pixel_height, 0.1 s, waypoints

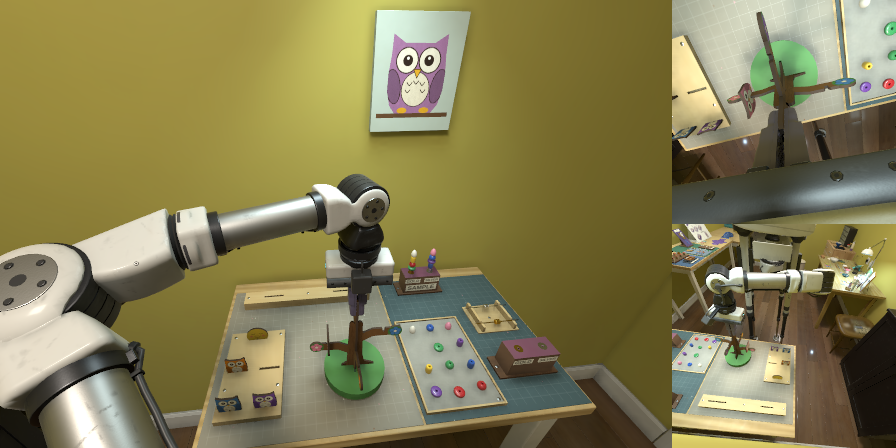R 39 406 384, 1 100 1, 100 -1 7, 4. Base. Camera 606, 0 50 86, 100 0 0

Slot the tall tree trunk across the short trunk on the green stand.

R356306200500500500497 B499500500
